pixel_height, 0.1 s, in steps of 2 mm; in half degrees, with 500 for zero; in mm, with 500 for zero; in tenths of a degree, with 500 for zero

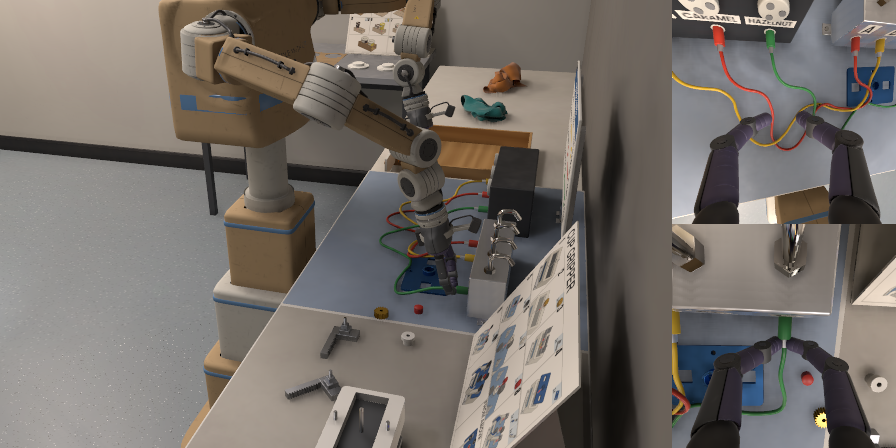R 215 742 1156, 29 95 -8, -28 0 -96, 3, tips 0 -10 143, 0 9 144. L 219 652 1547, 24 93 -29, -29 -22 -93, 28, tips 0 22 146, 0 -22 147. Base. Camera 1647, -1 46 89, 100 2 0

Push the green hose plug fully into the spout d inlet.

R453286453500500499497t500529481i500458468 L432167497500500500501t500500500i500499500 B500500500
